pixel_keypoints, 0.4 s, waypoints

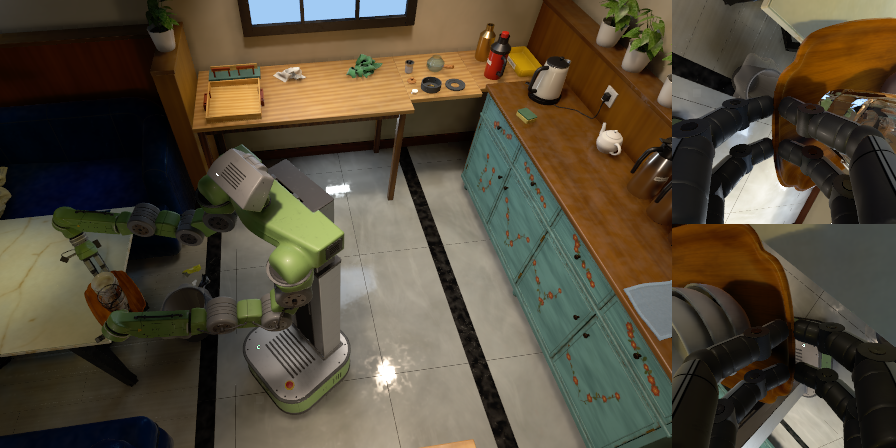R -908 200 1670, 37 86 34, -51 -12 85, 0, tips 19 -3 144, 18 13 145, -18 13 145, -18 -3 144. L -758 356 1543, -37 17 92, -52 -85 -5, 0, tips 18 3 144, 18 -14 145, -18 -13 145, -18 3 144. Base. Camera 2312, 0 -63 -77

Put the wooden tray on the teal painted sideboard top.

R251536499268575501268574496t500514493i499470483m499469482r499523486 L288647499289642499291646499t500487493i500528485m500530483r500476485 B371482609
